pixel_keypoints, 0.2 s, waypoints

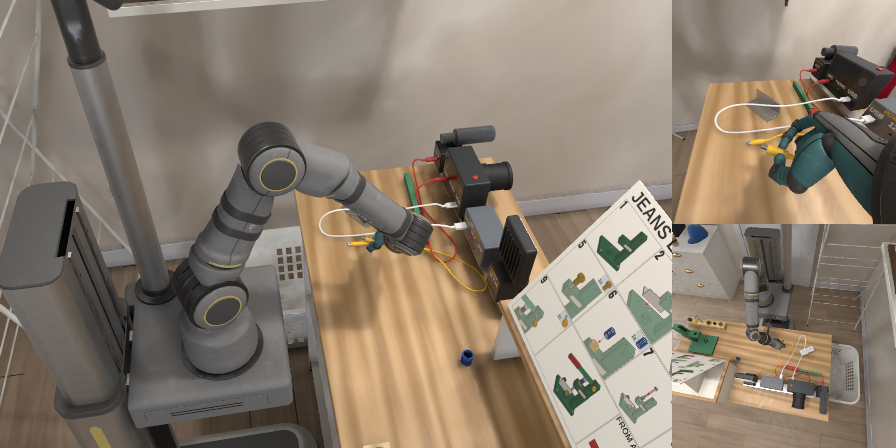R 76 42 1321, -54 46 71, 51 -49 71, 1, tips 15 29 90, 18 47 92, 5 38 52. Base. Camera 1030, 0 -71 -70

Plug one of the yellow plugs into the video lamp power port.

R572490472538525486543521482t501511494i500489493m500500500 B500500500
